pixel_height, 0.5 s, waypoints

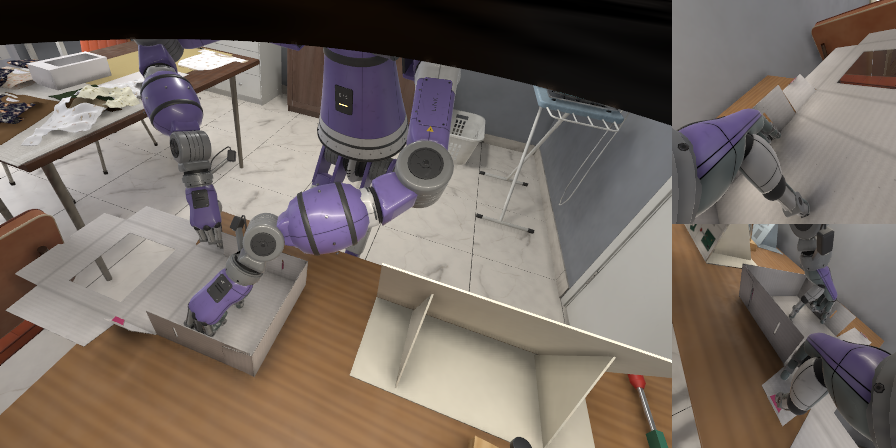R -225 588 590, 10 99 12, 24 9 -97, 9, tips 11 31 123, 15 67 125, 6 43 74, -10 40 66. L -180 595 366, -8 99 8, 70 -1 71, 69, tips 17 10 123, 15 -105 124, 6 -43 74, -10 -40 66. Base. Camera 607, 6 66 75, 100 -10 0

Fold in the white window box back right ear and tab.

R218234029495500499504t504495501i500500500m500500500r500500500 L216323000498500501499t500498500i501494498m500500499r500500500 B500500500
